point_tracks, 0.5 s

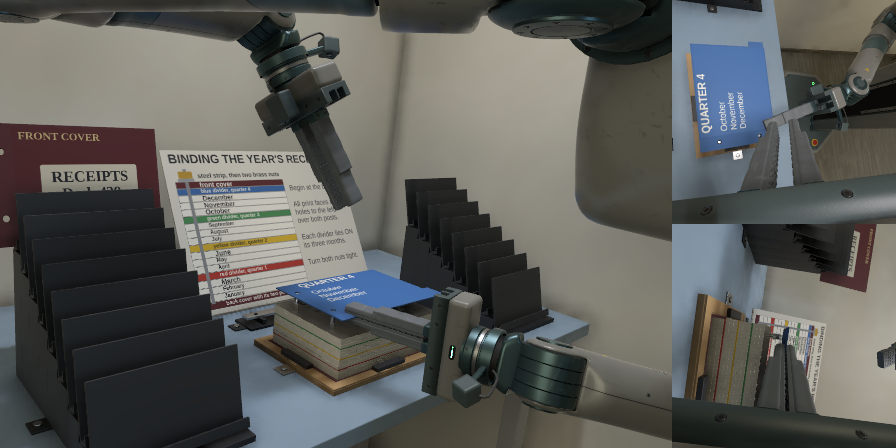R 27 123 793, -83 -19 52, 9 -97 -21, 1. L 13 -36 772, 42 90 13, 65 -21 -73, 14. Base. Camera 383, 10 -97 -21
0: (435.1, 337.9, 0.731)
1: (354.2, 319.4, 0.795)
2: (355.6, 305.3, 0.791)
10: (306.1, 114.1, 0.757)
11: (353.1, 193.1, 0.759)
12: (336.3, 199.2, 0.784)
base: (0.000, 0.000, 0.000)

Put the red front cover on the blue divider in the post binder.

0: (434.1, 344.3, 0.732)
1: (353.5, 325.1, 0.797)
2: (354.9, 311.5, 0.793)
10: (218.2, 59.2, 0.748)
11: (257.2, 144.1, 0.752)
12: (242.8, 149.8, 0.777)
